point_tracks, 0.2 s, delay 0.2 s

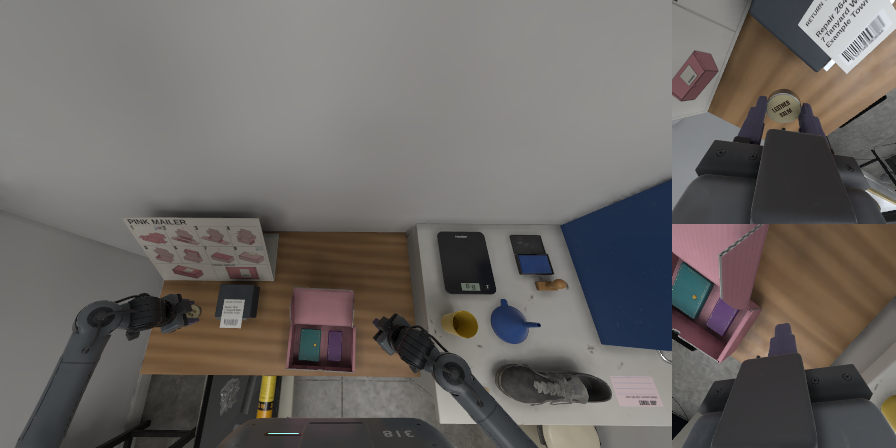R 133 314 761, -25 13 96, 72 -64 27, 0. L -468 285 782, -2 33 94, 43 85 -29, 48. Base. Head 0 69. Camera 1748, 0 -36 -93
0: (396.1, 335.4, 0.645)
1: (375.2, 325.6, 0.758)
2: (379.5, 320.8, 0.763)
10: (165.7, 312.0, 0.669)
11: (192.3, 321.8, 0.772)
12: (187.0, 301.6, 0.792)
base: (0.000, 0.000, 0.000)
head: (-0.001, 1.200)

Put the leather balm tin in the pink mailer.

0: (395.5, 306.7, 0.668)
1: (374.9, 303.3, 0.779)
2: (377.7, 297.6, 0.785)
10: (194.4, 325.4, 0.655)
11: (216.7, 333.5, 0.758)
12: (213.0, 313.0, 0.778)
head: (0.000, 1.200)
